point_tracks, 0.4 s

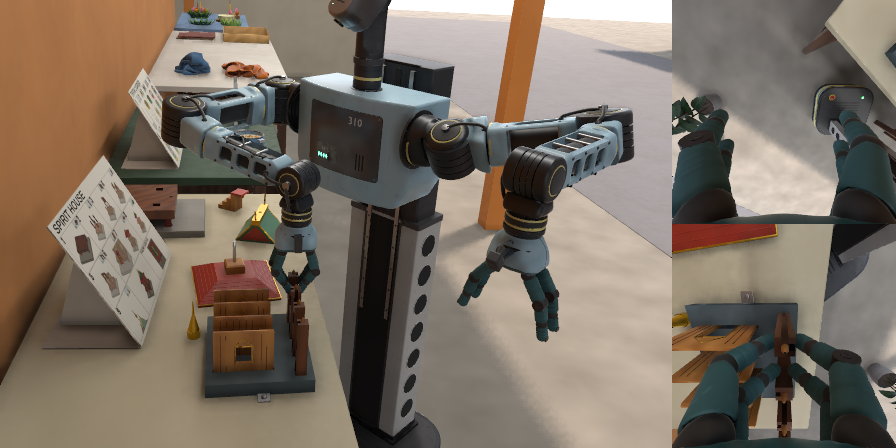R -86 118 1286, -6 91 40, 98 -1 17, 15, tips 19 -15 132, 19 16 132, -19 12 131, -19 -12 131. L 262 132 967, -6 91 40, -75 -31 59, 112, tips 19 66 131, 19 -66 131, -19 -66 131, -19 66 131. Base. Camera 1500, 6 -91 -40
0: (295.1, 227.3, 1.238)
1: (284.2, 281.2, 1.283)
2: (301.5, 280.8, 1.289)
3: (0.019, -0.015, 0.132)
4: (0.019, 0.016, 0.132)
5: (-0.019, 0.012, 0.131)
6: (-0.019, -0.012, 0.131)
10: (520.5, 238.6, 0.919)
11: (468.9, 293.2, 1.006)
12: (547.1, 326.9, 0.929)
13: (0.019, 0.066, 0.131)
14: (0.019, -0.066, 0.131)
15: (-0.019, -0.066, 0.131)
16: (-0.019, 0.066, 0.131)
base: (0.000, 0.000, 0.000)

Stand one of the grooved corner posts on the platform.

0: (295.3, 223.4, 1.234)
1: (288.0, 277.6, 1.281)
2: (298.0, 277.3, 1.284)
3: (0.019, 0.014, 0.113)
4: (0.019, -0.028, 0.098)
5: (-0.019, -0.027, 0.101)
6: (-0.019, 0.026, 0.101)
10: (520.5, 238.6, 0.919)
11: (469.0, 293.3, 1.006)
12: (547.1, 326.8, 0.929)
